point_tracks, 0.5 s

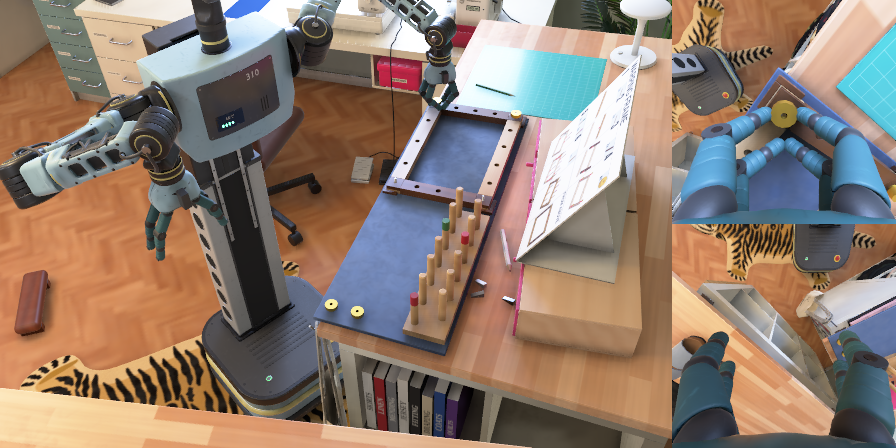R -275 13 1235, 8 72 69, 78 -47 40, 112, tips 19 -66 131, 19 66 131, -19 66 131, -19 -66 131. L 293 -342 1899, 9 72 69, 97 -23 12, 22, tips 19 19 130, 19 -19 131, -19 -6 127, -19 8 127. Base. Camera 2049, -9 -72 -69
0: (169.5, 180.4, 1.152)
1: (154.2, 247.7, 1.208)
2: (216.5, 213.5, 1.261)
3: (0.019, -0.066, 0.131)
4: (0.019, 0.066, 0.131)
5: (-0.019, 0.066, 0.131)
6: (-0.019, -0.066, 0.131)
10: (438.9, 65.0, 1.817)
11: (445.1, 100.7, 1.902)
12: (431.1, 103.9, 1.897)
13: (0.019, 0.019, 0.130)
14: (0.019, -0.019, 0.131)
15: (-0.019, -0.006, 0.127)
16: (-0.019, 0.008, 0.127)
base: (0.000, 0.000, 0.000)

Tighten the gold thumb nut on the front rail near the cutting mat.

0: (169.4, 180.4, 1.152)
1: (154.2, 247.7, 1.208)
2: (216.5, 213.4, 1.261)
10: (430.1, 63.5, 1.826)
11: (432.5, 103.0, 1.899)
12: (427.5, 98.5, 1.918)
13: (0.019, 0.009, 0.128)
14: (0.019, -0.004, 0.126)
15: (-0.019, -0.005, 0.126)
16: (-0.019, 0.006, 0.126)
